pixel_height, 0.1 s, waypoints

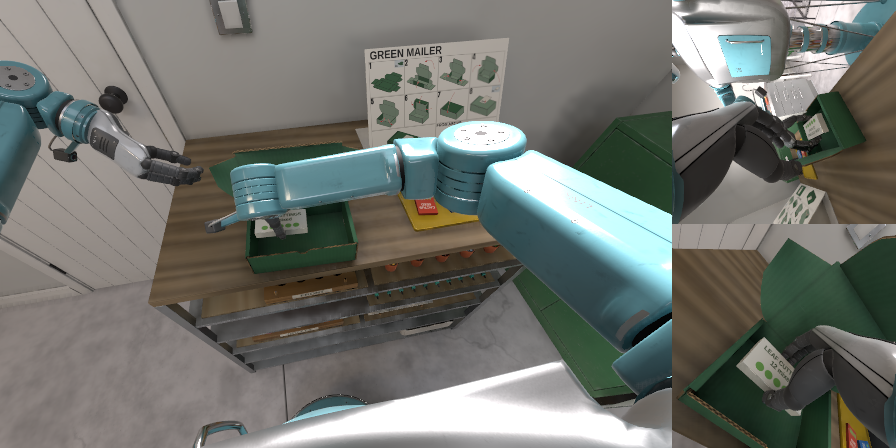R -119 460 361, 9 100 2, -15 0 99, 51, tips 15 14 124, 21 80 125, 4 80 125. L -274 331 387, 59 65 48, -63 0 77, 34, tips 15 -23 124, 21 -71 126, 4 -72 126. Base. Camera 546, 0 79 61, 100 0 0

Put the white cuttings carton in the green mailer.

R282225070499500501486t500507499i500496499m500497499 L187166214499500501501t500500501i500500500m500500500 B500500500
